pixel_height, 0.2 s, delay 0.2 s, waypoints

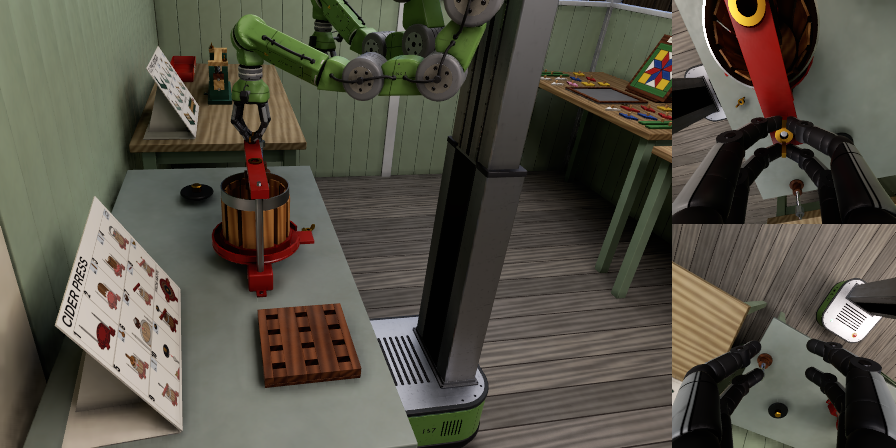R -28 420 1815, 0 100 0, 68 0 -73, 50, tips 18 -33 146, 18 33 146, -18 33 147, -18 -33 146. L -196 468 1313, 0 100 0, -100 0 8, 0, tips 18 7 146, 18 -7 146, -18 -7 146, -18 8 146. Base. Camera 765, 3 48 88, 100 -6 0

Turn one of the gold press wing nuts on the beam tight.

R320075345500499500499t500500500i500500500m500500500r500500500 L251134299500547500500t500475485i500536475m500537473r500463474 B500500500
